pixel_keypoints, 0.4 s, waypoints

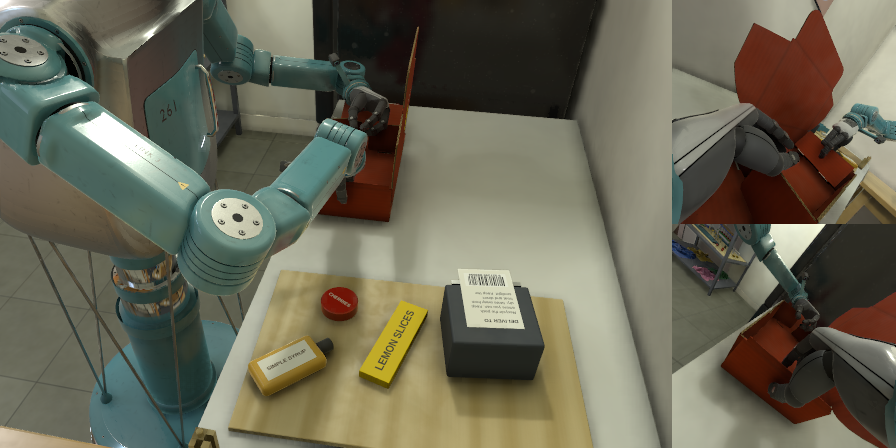R 17 -62 1064, 4 67 74, 18 -73 65, 12, tips 15 29 123, 16 67 125, 6 45 70. L 49 -204 1208, -39 71 -58, -90 -15 41, 8, tips 19 -38 123, 21 -60 125, 5 -61 125. Base. Camera 675, -1 -78 -63

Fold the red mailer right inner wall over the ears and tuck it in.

R506378500506459504508447496t500506499i501490498m500499499 L540310503514358503529359501t496503501i500500500m500500500 B500500500
